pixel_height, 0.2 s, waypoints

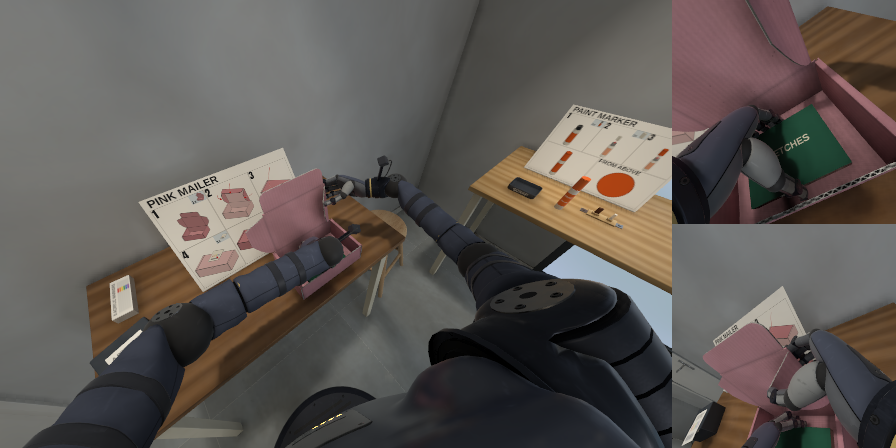R -41 456 532, -82 24 -51, -53 0 85, 45, tips 17 16 125, 21 77 125, 4 77 125, -12 77 122, -27 79 109. L -52 630 423, 11 99 9, 64 0 -77, 96, tips 15 13 123, 21 -103 125, 4 -103 125, -13 -103 122, -28 -97 106. Base. Camera 648, 0 74 68, 100 0 0

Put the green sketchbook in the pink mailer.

R322196190500500500498t499503500i500500500r500500500 L319259008500499501489t500478503i500517503m500510501r500503501l500500500 B500500500
